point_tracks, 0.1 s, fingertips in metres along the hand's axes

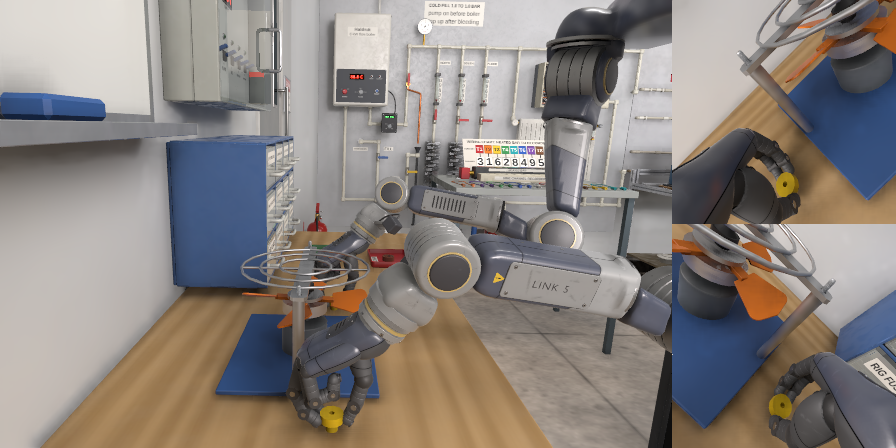R -2 150 923, -2 98 21, -99 1 -16, 19, tips 15 30 124, 24 66 125, 5 64 124, -9 40 59, -21 40 53. L -5 227 558, -2 98 21, 98 6 -18, 20, tips 15 -28 124, 23 -63 125, 6 -63 125, -9 -40 59, -21 -40 53. Base. Camera 359, 2 -98 -21
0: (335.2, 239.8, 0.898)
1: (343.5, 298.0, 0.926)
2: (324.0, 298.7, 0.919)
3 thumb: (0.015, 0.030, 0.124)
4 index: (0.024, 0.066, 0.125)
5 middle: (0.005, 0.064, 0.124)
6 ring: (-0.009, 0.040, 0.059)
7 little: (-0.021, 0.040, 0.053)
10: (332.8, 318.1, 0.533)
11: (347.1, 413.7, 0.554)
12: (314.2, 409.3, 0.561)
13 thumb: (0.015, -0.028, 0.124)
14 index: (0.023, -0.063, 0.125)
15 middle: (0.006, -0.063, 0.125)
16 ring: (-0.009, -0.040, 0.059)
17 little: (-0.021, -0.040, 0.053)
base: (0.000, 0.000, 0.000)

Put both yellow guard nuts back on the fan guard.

0: (335.0, 230.9, 0.894)
1: (339.8, 289.7, 0.921)
2: (327.5, 290.1, 0.917)
3 thumb: (0.018, 0.055, 0.114)
4 index: (0.022, 0.051, 0.120)
5 middle: (0.005, 0.053, 0.120)
6 ring: (-0.009, 0.040, 0.058)
7 little: (-0.021, 0.041, 0.052)
10: (333.0, 303.8, 0.529)
11: (341.5, 400.0, 0.551)
12: (320.4, 397.1, 0.556)
13 thumb: (0.017, -0.048, 0.118)
14 index: (0.022, -0.054, 0.122)
15 middle: (0.005, -0.053, 0.121)
16 ring: (-0.010, -0.041, 0.058)
17 little: (-0.021, -0.041, 0.052)
